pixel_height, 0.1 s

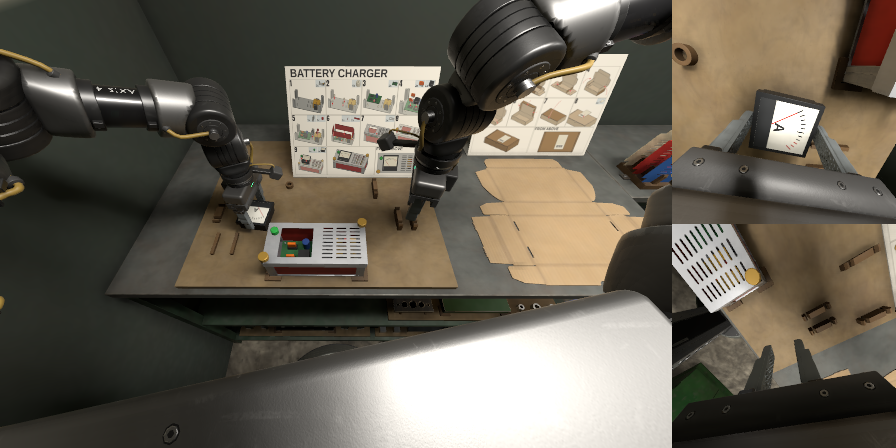R 161 376 304, 0 100 0, 28 0 96, 29. L -220 493 387, 0 100 0, -13 0 -99, 83. Base. Head -11 55. Camera 544, 0 82 57, 100 0 0

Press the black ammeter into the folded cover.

R412207168 L254211051500500500460 B500500500
